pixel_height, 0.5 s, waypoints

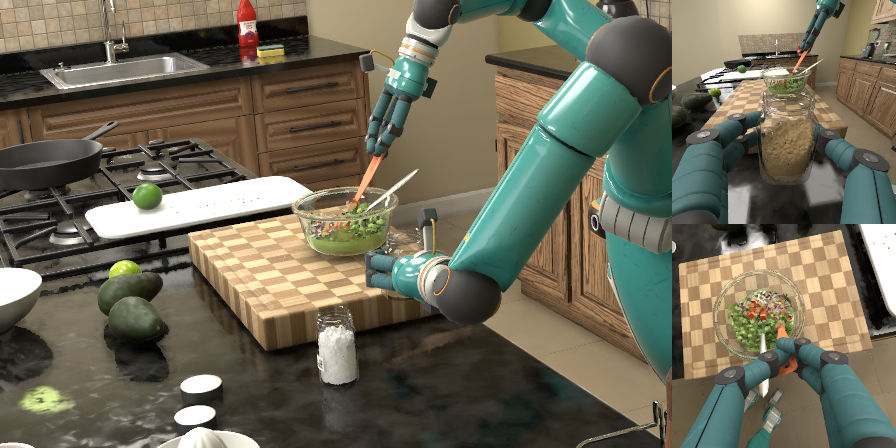R 37 404 1694, -45 88 -14, -24 4 97, 0, tips 0 -1 142, 12 0 144, -12 4 146. L 49 477 1348, -26 17 95, 96 10 25, 46, tips 0 35 145, 12 -29 146, -12 -28 146. Camera 599, -2 30 96, 100 8 0

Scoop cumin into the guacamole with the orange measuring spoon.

R378150191523464510500t500524483i500482489m500476486 L437313072511464495486t500466487i500529490m500529490
